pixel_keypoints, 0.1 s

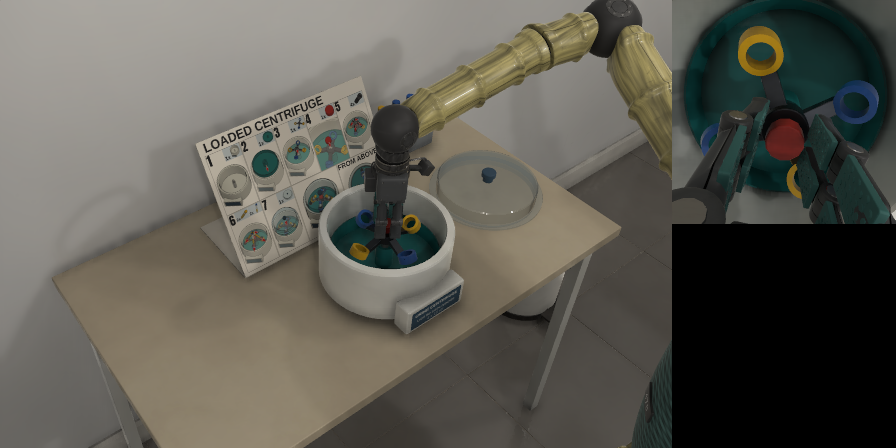R 101 -3 1455, -2 72 70, 3 70 -72, 37. Base. Camera 1146, 1 -72 -69

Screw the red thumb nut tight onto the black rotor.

R553428500549491491550501509 B500500500
